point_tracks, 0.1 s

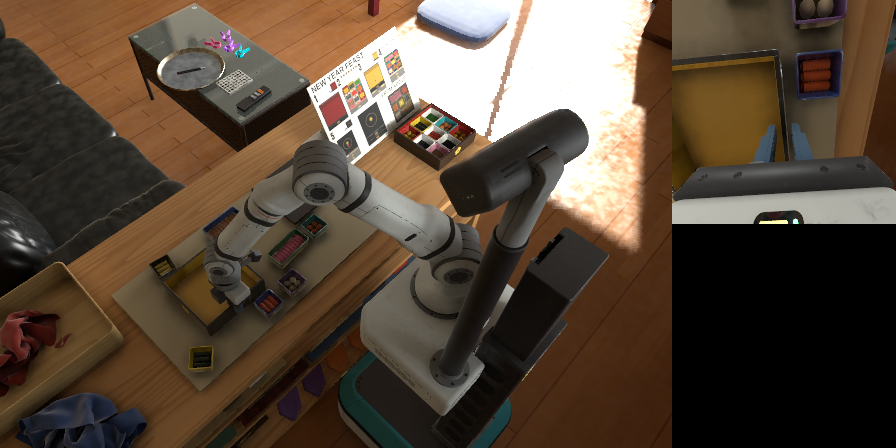R -264 208 1388, -1 59 81, 73 56 -39, 21. Base. Camera 1308, 0 -59 -81
0: (226.6, 279.9, 1.291)
1: (228.6, 298.1, 1.396)
2: (238.9, 307.8, 1.380)
base: (0.000, 0.000, 0.000)

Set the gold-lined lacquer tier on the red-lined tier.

0: (226.7, 279.8, 1.291)
1: (231.0, 300.3, 1.392)
2: (236.6, 305.5, 1.383)
